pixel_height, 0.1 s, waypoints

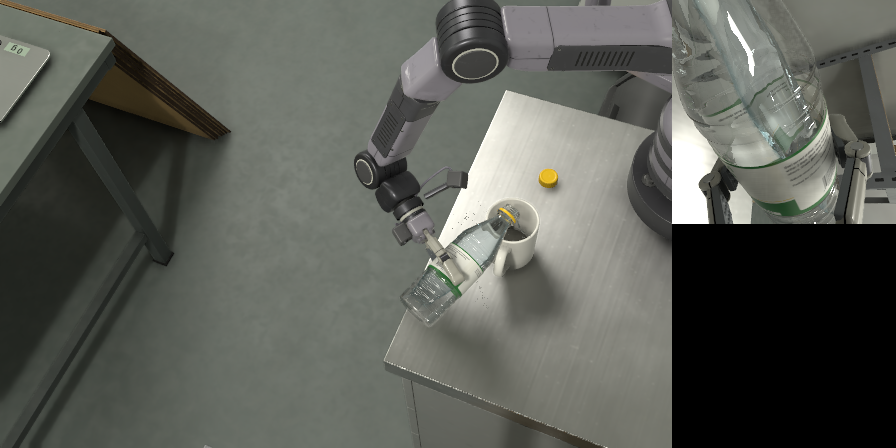R 28 1128 546, 48 29 -83, 6 -95 -30, 58. Camera 1230, -11 86 50, 99 12 0

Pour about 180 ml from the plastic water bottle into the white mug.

R453278103499500501495
